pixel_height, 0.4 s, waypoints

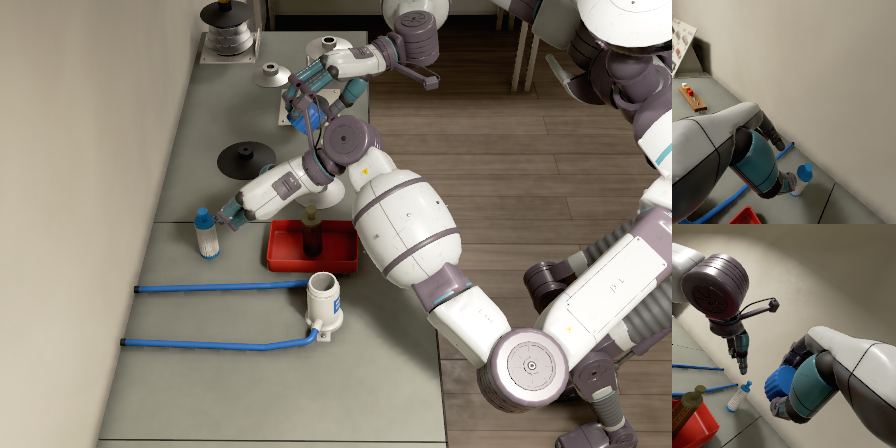R -61 882 1184, -65 71 -29, -60 -71 -38, 48, tips 22 24 153, 30 92 155, 6 92 155. L -190 954 1013, -59 70 40, 56 0 83, 26, tips 22 -26 153, 22 -90 154, 9 -55 93. Camera 1114, -1 70 71, 100 1 0

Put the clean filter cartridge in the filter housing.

R308113232500500500485t503531492i499480496m501490498 L226208158501499502501t500500500i500500500m500500500
